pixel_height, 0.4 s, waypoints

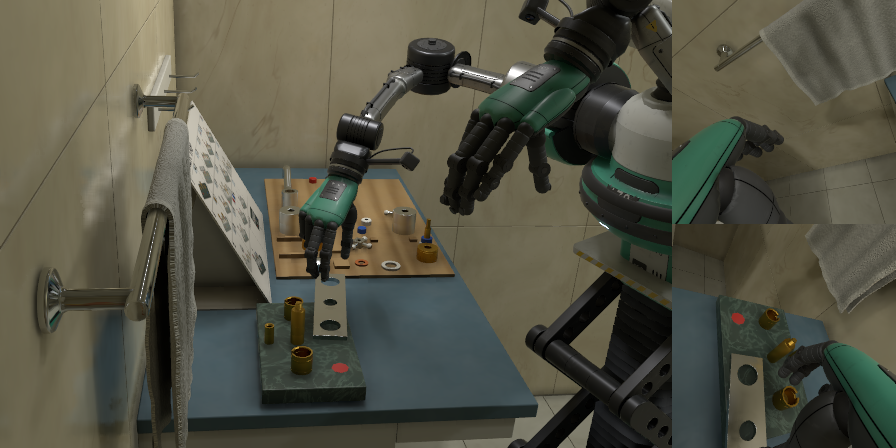R 23 550 1123, 0 100 0, -47 1 -88, 72, tips 15 3 124, 24 90 125, 6 90 125, -10 40 66, -21 39 59. L 182 267 734, 0 100 0, 89 0 45, 96, tips 15 12 123, 21 -106 124, 4 -106 125, -13 -107 122, -28 -104 102. Base. Camera 669, 2 39 92, 100 -5 0

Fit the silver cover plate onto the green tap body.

R332255119500562500498t500501500i500500500m500499500r499500500l500500500 B500500500
